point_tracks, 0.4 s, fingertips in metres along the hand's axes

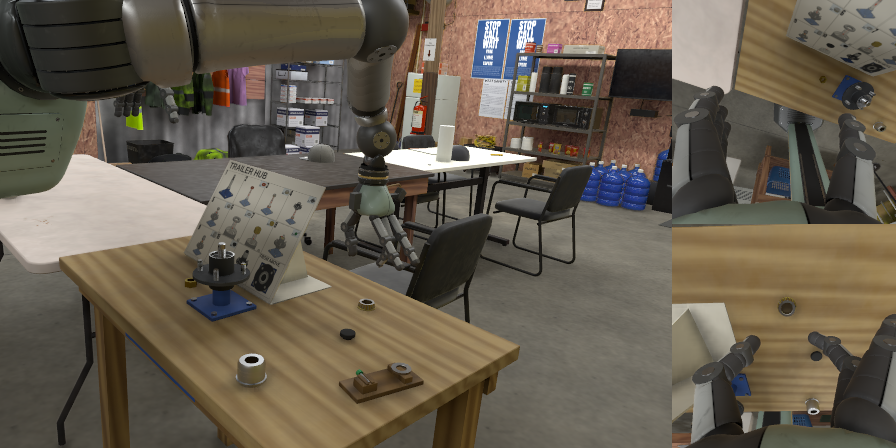R 62 60 1068, -7 96 26, 71 23 -66, 56, tips 0 -37 145, 23 103 129, 0 36 147, -23 101 131. L -412 -245 1160, -7 96 27, 86 19 -48, 126, tips 0 76 145, 23 -74 147, 0 -74 147, -23 -74 147. Base. Camera 459, 6 -96 -27
0: (370.5, 195.0, 1.036)
1: (351.7, 247.9, 1.093)
2: (379.9, 257.9, 1.043)
3 thumb: (0.000, -0.037, 0.145)
4 index: (0.023, 0.103, 0.129)
5 middle: (0.000, 0.036, 0.147)
6 ring: (-0.023, 0.101, 0.131)
10: (146.5, 54.6, 1.128)
11: (171.6, 114.8, 1.125)
12: (126.0, 108.7, 1.195)
13 thumb: (0.000, 0.076, 0.145)
14 index: (0.023, -0.074, 0.147)
15 middle: (0.000, -0.074, 0.147)
16 ring: (-0.023, -0.074, 0.147)
base: (0.000, 0.000, 0.000)

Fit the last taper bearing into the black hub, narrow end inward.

0: (372.3, 226.2, 1.053)
1: (354.1, 276.6, 1.110)
2: (381.8, 287.8, 1.061)
3 thumb: (0.000, -0.038, 0.145)
6 ring: (-0.023, 0.103, 0.129)
10: (146.5, 54.6, 1.128)
11: (171.6, 114.7, 1.125)
12: (125.9, 108.7, 1.195)
